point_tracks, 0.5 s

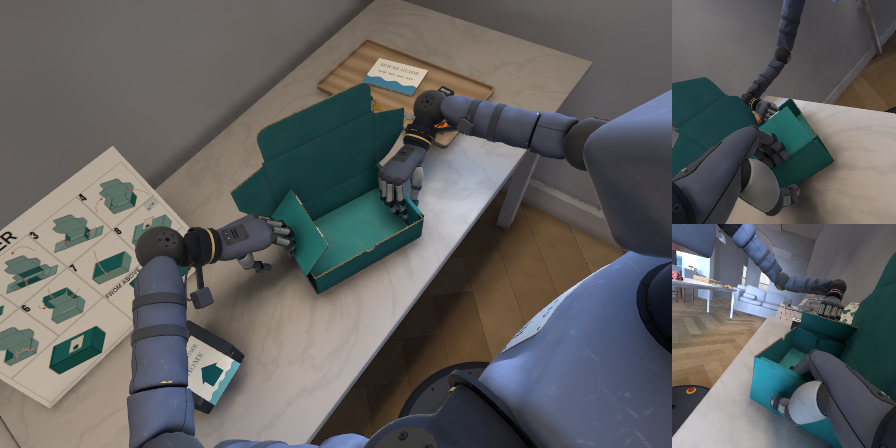R 149 -27 914, 12 90 42, -78 34 -52, 3, tips 20 37 124, 20 56 127, 4 53 125, -12 50 121, -27 50 109. L -111 65 815, 35 39 85, -80 59 5, 37, tips 15 -20 124, 21 -73 125, 4 -73 125, -12 -75 122, -27 -77 109. Base. Camera 811, -13 -53 -84
0: (402.2, 155.7, 0.864)
1: (408.9, 208.5, 0.920)
2: (401.4, 211.9, 0.908)
3: (0.020, 0.037, 0.124)
4: (0.020, 0.056, 0.127)
5: (0.004, 0.053, 0.125)
6: (-0.012, 0.050, 0.121)
7: (-0.027, 0.050, 0.109)
10: (243.0, 233.8, 0.713)
11: (264.6, 266.2, 0.817)
12: (288.6, 248.4, 0.814)
13: (0.015, -0.020, 0.124)
14: (0.021, -0.073, 0.125)
15: (0.004, -0.073, 0.125)
16: (-0.012, -0.075, 0.122)
17: (-0.027, -0.077, 0.109)
base: (0.000, 0.000, 0.000)

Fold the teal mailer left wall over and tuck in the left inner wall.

0: (402.2, 158.0, 0.871)
1: (408.5, 210.9, 0.925)
2: (402.0, 213.8, 0.914)
3: (0.018, 0.061, 0.114)
4: (0.020, 0.039, 0.120)
5: (0.005, 0.045, 0.122)
7: (-0.028, 0.050, 0.109)
10: (274.7, 218.2, 0.759)
11: (293.3, 262.6, 0.845)
12: (319.1, 244.5, 0.843)
13: (0.015, -0.019, 0.124)
14: (0.022, -0.075, 0.125)
15: (0.004, -0.078, 0.126)
16: (-0.012, -0.076, 0.122)
